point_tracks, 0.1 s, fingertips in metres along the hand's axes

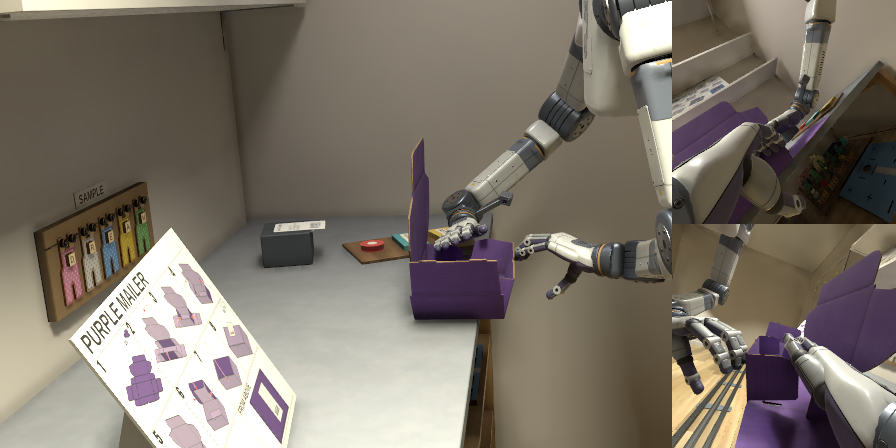R 285 86 1733, 21 83 -52, -44 -39 -81, 29, tips 55 104 74, 26 143 97, 4 153 102, -17 145 97, -39 123 84. L 391 96 1692, -55 59 59, 49 80 -34, 76, tips 15 -1 124, 21 -92 125, 4 -92 125, -13 -93 122, -27 -94 108. Base. Camera 1335, -8 -97 -23
0: (462.0, 216.1, 1.795)
1: (483.0, 270.6, 1.753)
2: (475.3, 261.8, 1.714)
3 thumb: (0.055, 0.104, 0.074)
4 index: (0.026, 0.143, 0.097)
5 middle: (0.004, 0.153, 0.102)
6 ring: (-0.017, 0.145, 0.097)
7 little: (-0.039, 0.123, 0.084)
10: (582.0, 236.5, 1.621)
11: (551.9, 293.3, 1.675)
12: (523.5, 252.7, 1.708)
13 thumb: (0.015, -0.001, 0.124)
14 index: (0.021, -0.092, 0.125)
15 middle: (0.004, -0.092, 0.125)
16 ring: (-0.013, -0.093, 0.122)
17 little: (-0.027, -0.094, 0.108)
base: (0.000, 0.000, 0.000)

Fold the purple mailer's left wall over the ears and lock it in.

0: (463.0, 221.3, 1.798)
1: (485.1, 275.3, 1.755)
2: (477.1, 266.9, 1.715)
6 ring: (-0.017, 0.145, 0.098)
7 little: (-0.040, 0.122, 0.087)
10: (578.6, 234.9, 1.622)
11: (548.7, 291.7, 1.676)
12: (520.2, 251.2, 1.709)
16 ring: (-0.013, -0.092, 0.122)
17 little: (-0.028, -0.094, 0.107)
